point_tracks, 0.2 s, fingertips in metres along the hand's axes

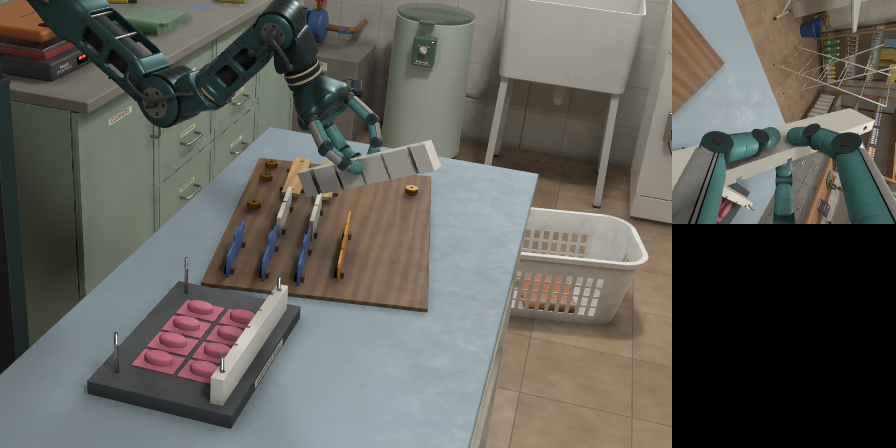R 44 -96 1453, 58 79 -19, 9 -30 -95, 16, tips 0 -13 149, 11 6 149, -19 11 152. Base. Camera 800, 8 -90 -44
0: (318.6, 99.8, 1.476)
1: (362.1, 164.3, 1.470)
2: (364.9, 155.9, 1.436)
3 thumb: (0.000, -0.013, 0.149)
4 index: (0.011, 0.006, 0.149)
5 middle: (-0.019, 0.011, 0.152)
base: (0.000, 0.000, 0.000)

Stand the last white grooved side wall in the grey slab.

0: (296.4, 120.2, 1.445)
1: (346.8, 178.1, 1.419)
2: (350.2, 169.8, 1.402)
3 thumb: (0.000, -0.006, 0.145)
4 index: (0.001, 0.000, 0.142)
5 middle: (0.000, 0.000, 0.142)
